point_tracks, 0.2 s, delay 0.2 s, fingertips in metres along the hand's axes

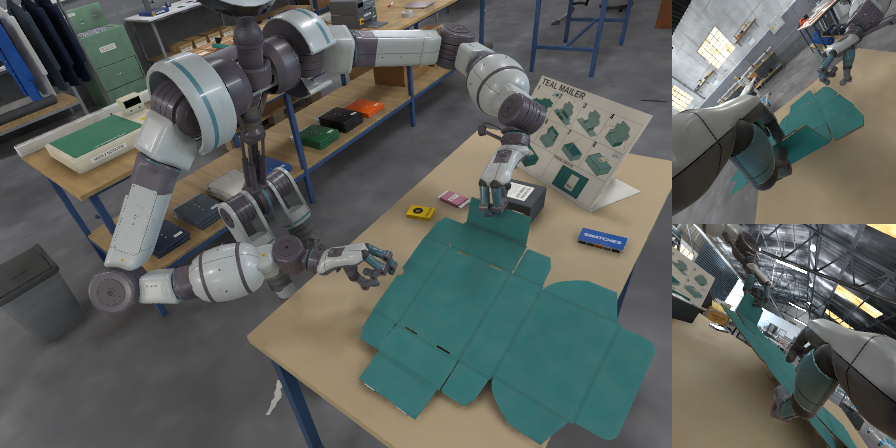R 125 140 1099, 79 59 19, 54 -50 -68, 29, tips 24 23 138, 24 92 138, 8 54 92. L 393 -22 1063, 14 92 37, 62 -37 69, 0, tips 24 -47 133, 29 -65 134, 9 -56 79. Base. Camera 1673, -17 -78 -60
0: (347.2, 250.9, 1.076)
1: (378.3, 282.1, 1.116)
2: (390.2, 274.0, 1.082)
3 thumb: (0.024, 0.023, 0.138)
4 index: (0.024, 0.092, 0.138)
5 middle: (0.008, 0.054, 0.092)
10: (494.6, 167.0, 1.019)
11: (496.3, 212.7, 1.070)
12: (493.4, 215.7, 1.056)
13 thumb: (0.024, -0.047, 0.133)
14 index: (0.029, -0.065, 0.134)
15 middle: (0.009, -0.056, 0.079)
base: (0.000, 0.000, 0.000)

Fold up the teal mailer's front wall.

0: (351.0, 262.7, 1.098)
1: (381.1, 293.1, 1.137)
2: (393.2, 285.3, 1.103)
3 thumb: (0.024, 0.023, 0.135)
4 index: (0.024, 0.094, 0.136)
5 middle: (0.008, 0.054, 0.093)
10: (495.0, 167.4, 1.019)
11: (496.6, 213.1, 1.070)
12: (493.7, 216.0, 1.056)
13 thumb: (0.029, -0.060, 0.126)
14 index: (0.030, -0.054, 0.126)
